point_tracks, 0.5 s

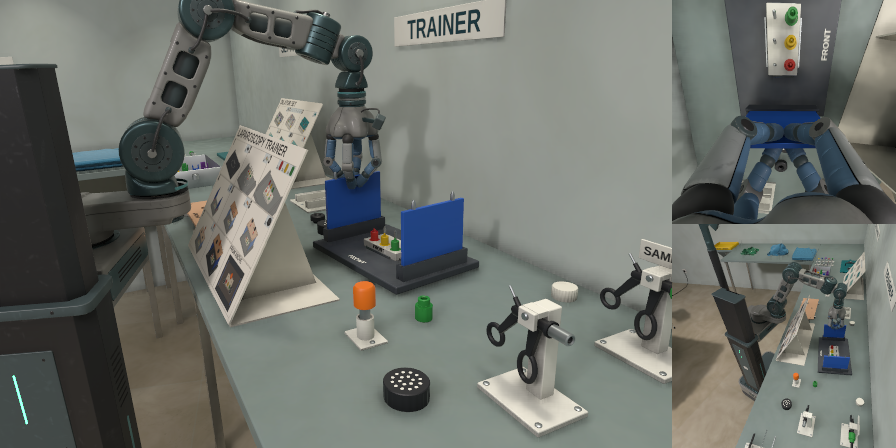R 37 -96 1103, 3 95 32, -97 -5 22, 10, tips 0 -14 156, 13 0 157, 0 15 156, -15 0 156. Base. Camera 390, -5 -95 -30
0: (351.1, 123.4, 1.065)
1: (358.7, 179.2, 1.100)
2: (345.2, 178.8, 1.106)
3: (0.000, -0.014, 0.156)
4: (0.013, 0.000, 0.157)
5: (0.000, 0.015, 0.156)
6: (-0.015, 0.000, 0.156)
base: (0.000, 0.000, 0.000)

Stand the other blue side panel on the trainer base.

0: (350.9, 127.8, 1.068)
1: (356.3, 183.2, 1.103)
2: (347.3, 183.0, 1.108)
3: (0.000, 0.004, 0.145)
4: (-0.020, 0.001, 0.131)
5: (0.000, -0.018, 0.133)
6: (0.018, 0.001, 0.132)
